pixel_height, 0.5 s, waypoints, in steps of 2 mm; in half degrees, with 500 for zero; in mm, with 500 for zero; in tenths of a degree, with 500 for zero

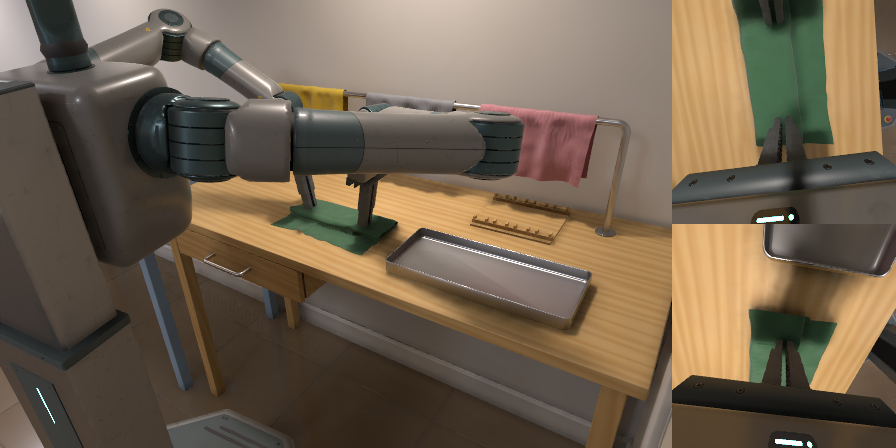R 26 581 1072, -14 98 10, -59 0 -81, 7. L -115 582 1188, 14 98 -10, -60 0 -80, 8. Base. Camera 1419, -4 48 88, 100 8 0

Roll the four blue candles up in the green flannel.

R363220418500500500501 L307204418500500500501
